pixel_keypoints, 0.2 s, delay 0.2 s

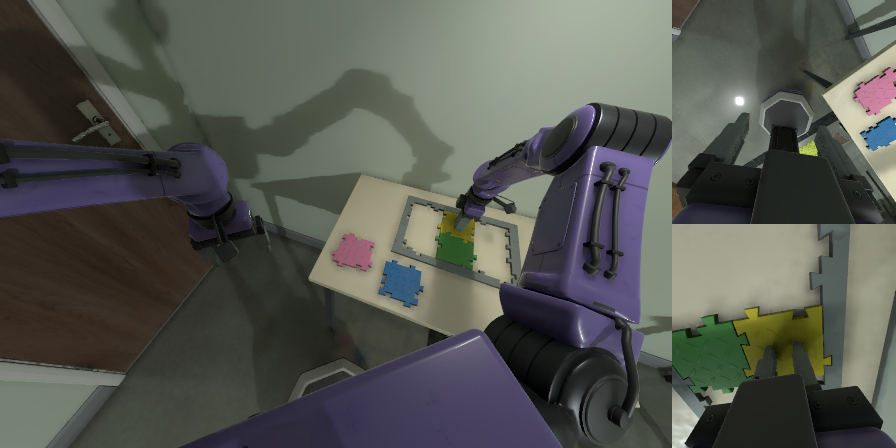R 433 -3 782, 0 61 79, 38 -73 56, 26. L -200 59 475, 0 61 79, 95 -25 19, 94. Base. Camera 640, 0 -61 -79

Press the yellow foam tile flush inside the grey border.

R645456469625505463627482482 L383485502432529502377550502 B500500500
